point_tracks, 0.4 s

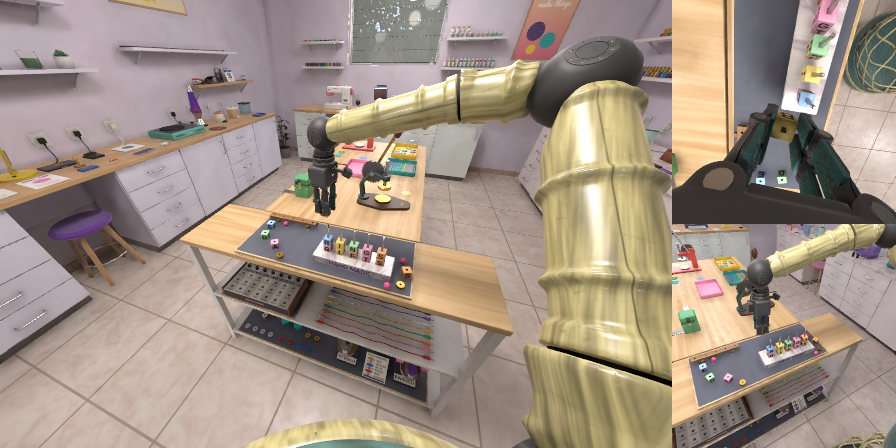R -35 -58 743, 0 81 59, -47 52 -71, 27. Base. Head -12 36. Camera 578, 0 -81 -59
0: (323.2, 171.3, 0.672)
1: (327.8, 202.2, 0.759)
2: (320.7, 208.9, 0.726)
base: (0.000, 0.000, 0.000)
head: (-0.209, 0.627)

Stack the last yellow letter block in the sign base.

0: (319.9, 172.4, 0.633)
1: (322.9, 206.9, 0.711)
2: (320.3, 210.1, 0.696)
